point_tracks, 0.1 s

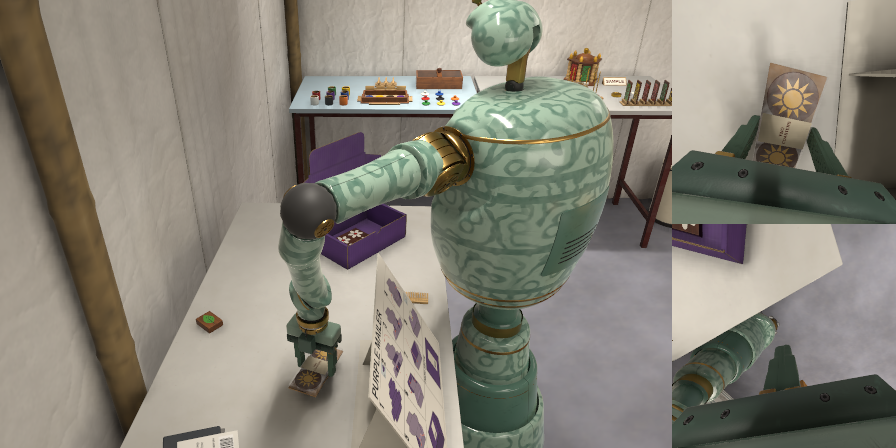R 385 -122 1738, 3 86 51, 36 -48 80, 0. L -44 318 1285, 4 86 52, 91 18 -37, 65. Base. Camera 982, -3 -86 -51
0: (465.0, 146.4, 1.677)
1: (460.8, 184.4, 1.730)
2: (462.0, 181.6, 1.746)
10: (312.3, 323.5, 1.223)
11: (332.8, 369.5, 1.269)
12: (298.6, 359.3, 1.300)
base: (0.000, 0.000, 0.000)

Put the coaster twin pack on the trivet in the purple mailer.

10: (312.2, 317.8, 1.215)
11: (332.2, 364.0, 1.261)
12: (299.1, 354.3, 1.292)
